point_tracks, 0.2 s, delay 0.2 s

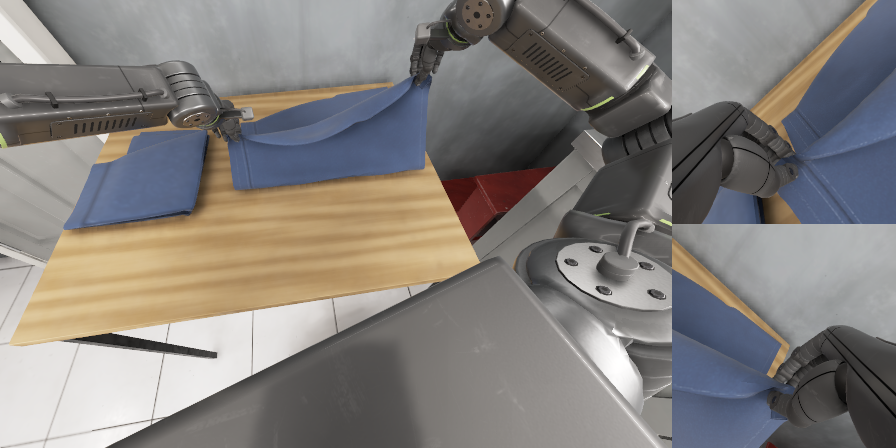R 167 -297 507, -1 44 90, -16 -89 43, 2, tips 13 34 103, 18 49 104, 3 50 104, -10 46 103, -23 47 92. L -226 -196 562, -1 44 90, 16 89 -43, 0, tips 13 -39 103, 17 -50 107, 4 -47 106, -11 -41 102, -24 -42 92. Base. Camera 482, 0 -52 -86
0: (440.0, 5.7, 0.399)
1: (418.6, 81.2, 0.502)
2: (415.2, 74.2, 0.512)
3: (0.013, 0.034, 0.103)
4: (0.018, 0.049, 0.104)
5: (0.003, 0.050, 0.104)
6: (-0.010, 0.046, 0.103)
7: (-0.023, 0.047, 0.092)
10: (212.3, 87.2, 0.454)
11: (235.3, 139.9, 0.557)
12: (235.4, 133.4, 0.566)
13: (0.013, -0.039, 0.103)
14: (0.017, -0.050, 0.107)
15: (0.004, -0.047, 0.106)
16: (-0.011, -0.041, 0.102)
17: (-0.024, -0.042, 0.092)
base: (0.000, 0.000, 0.000)

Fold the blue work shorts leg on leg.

0: (439.8, 5.5, 0.399)
1: (418.2, 80.7, 0.503)
2: (415.3, 74.4, 0.511)
3: (0.014, 0.043, 0.099)
4: (0.017, 0.043, 0.102)
5: (0.003, 0.048, 0.103)
6: (-0.010, 0.046, 0.102)
10: (211.9, 87.1, 0.454)
11: (235.0, 139.8, 0.557)
12: (235.1, 133.3, 0.566)
13: (0.015, -0.049, 0.099)
14: (0.017, -0.037, 0.102)
15: (0.004, -0.041, 0.103)
base: (0.085, -0.019, 0.000)
